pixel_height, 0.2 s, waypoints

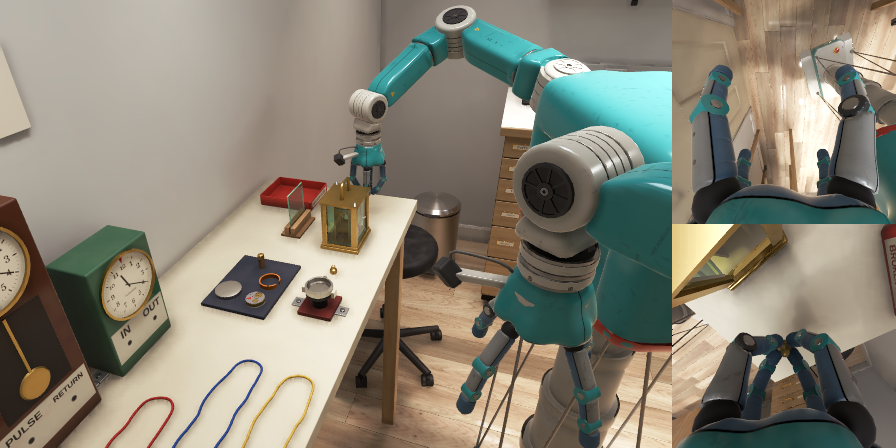R 64 532 1066, 0 100 0, 16 0 99, 10, tips 0 -11 122, 12 0 123, 0 13 123, -11 0 123. L 176 369 322, 0 100 0, -40 0 92, 126, tips 0 73 123, 73 0 123, 0 -73 123, -73 0 123. Base. Camera 604, -2 51 86, 100 3 0

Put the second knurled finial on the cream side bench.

R369200037501545501490t500510494i487499493m500484491r517499490 L527375234 B500500500
